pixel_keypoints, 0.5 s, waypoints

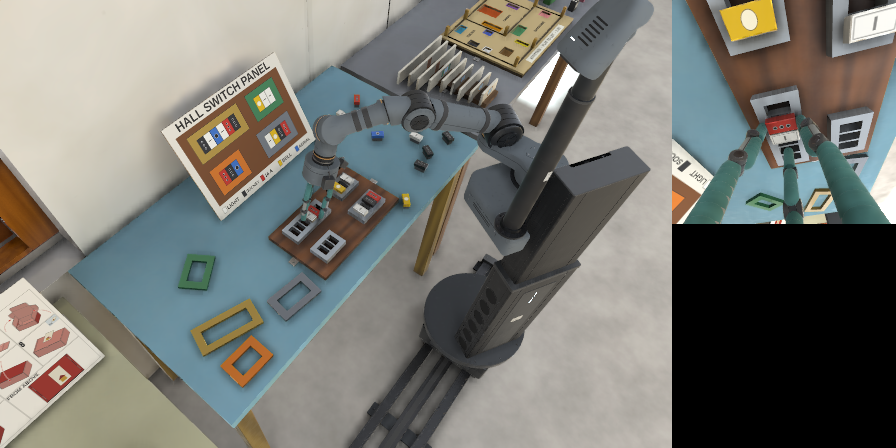R -77 -38 1507, -20 73 66, 97 24 4, 51. Base. Camera 2219, 1 -57 -82

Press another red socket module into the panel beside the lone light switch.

R481442511465483510483490510 B500500500
